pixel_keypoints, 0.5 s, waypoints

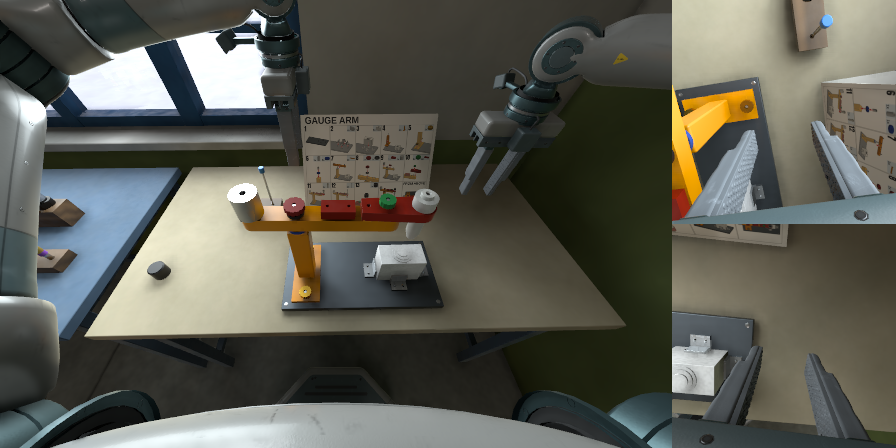R 328 -83 521, 0 64 77, 100 2 -2, 46. L -91 -163 502, 1 64 77, -1 -77 64, 58. Base. Head 0 50. Camera 566, 0 -64 -77

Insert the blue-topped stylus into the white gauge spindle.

R669374499625445500653446500 L400304653419369621413394634 B500500500 E500500
